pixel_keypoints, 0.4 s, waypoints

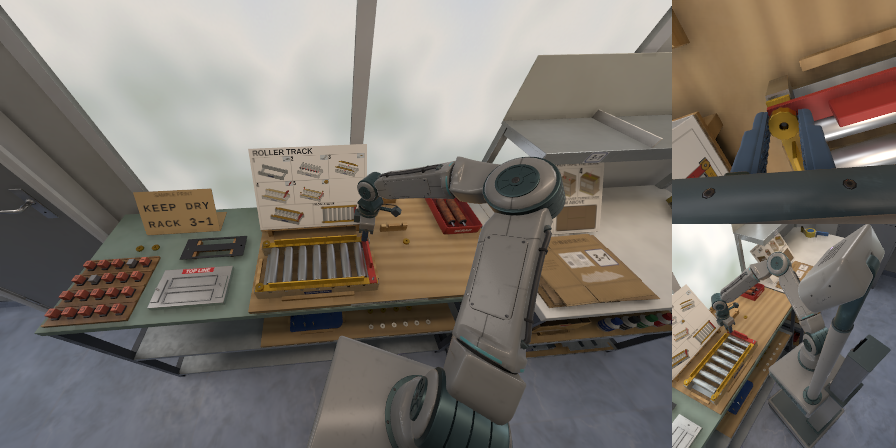R 106 40 823, 0 67 74, -16 73 -66, 23. Base. Head 18 48. Camera 735, 0 -67 -74

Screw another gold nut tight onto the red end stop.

R531480501531512489524517512 B500500500
